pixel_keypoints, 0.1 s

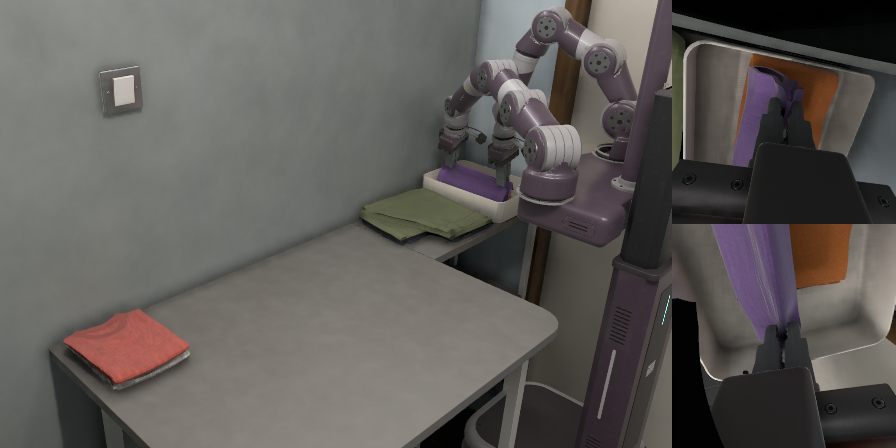R 505 -131 2135, 10 84 54, 68 -45 58, 8. L 366 -198 2248, 3 68 73, 66 -56 50, 8. Base. Camera 1667, 2 -90 -43

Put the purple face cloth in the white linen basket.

R667387505665440507668436505 L619365505617406504614410507 B500500500
